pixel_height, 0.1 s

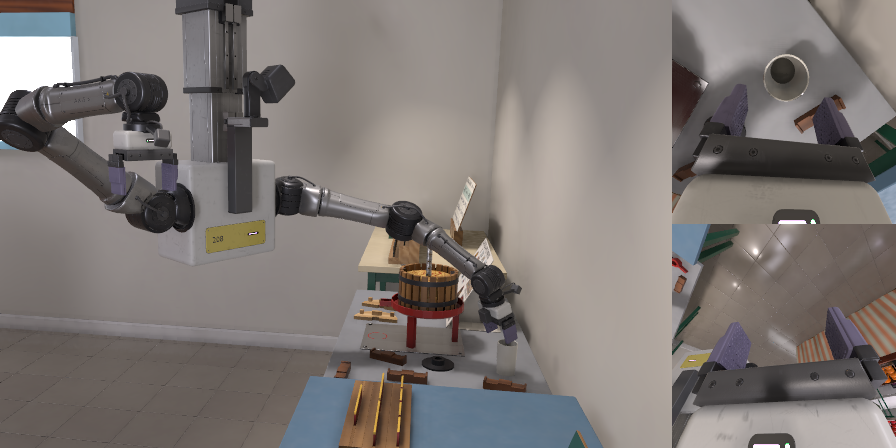R -361 134 1128, 0 100 0, -68 0 -73, 94. L 501 617 1687, 32 94 13, 38 0 -93, 82. Base. Camera 749, 0 18 98, 100 -2 0

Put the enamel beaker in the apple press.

R144185616 L503338108 B500500500
